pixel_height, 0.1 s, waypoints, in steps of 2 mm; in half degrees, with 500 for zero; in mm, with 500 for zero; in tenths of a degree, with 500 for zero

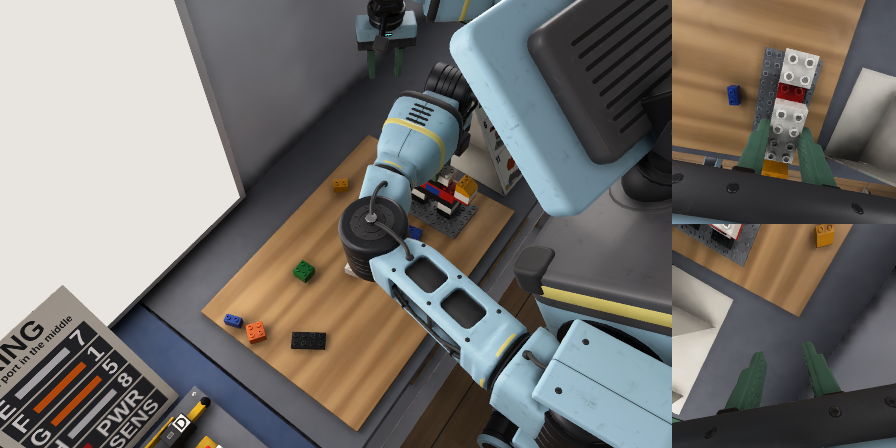R 53 805 908, -1 100 0, -100 -1 -7, 41. L 151 879 708, 0 100 0, 63 -1 78, 31. Base. Camera 1741, -5 83 55, 100 6 0

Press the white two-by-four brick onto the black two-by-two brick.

R384069467 L439166432499499501470 B499500500
